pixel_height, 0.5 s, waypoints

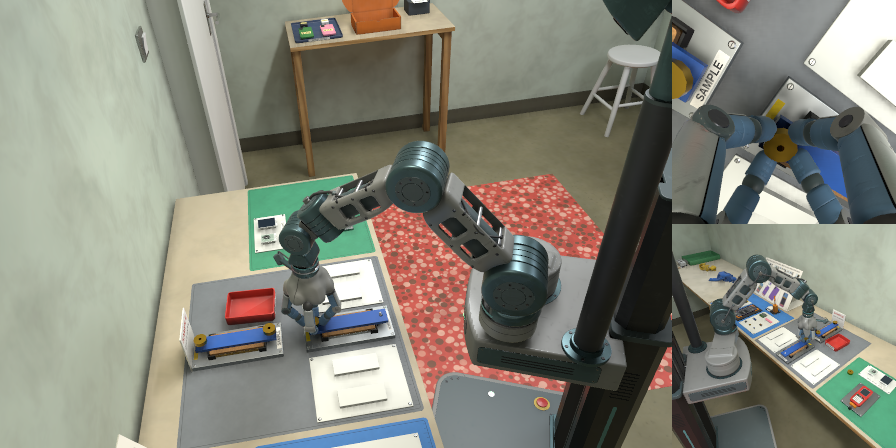R -126 952 852, 0 100 0, 100 0 -2, 23, tips 0 -23 156, 19 0 156, 0 19 156, -23 0 157. Base. Camera 1004, -5 62 78, 100 8 0

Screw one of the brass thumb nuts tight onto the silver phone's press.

R311317059500505501485t500509496i487499494m498488494r515499493 B500500500
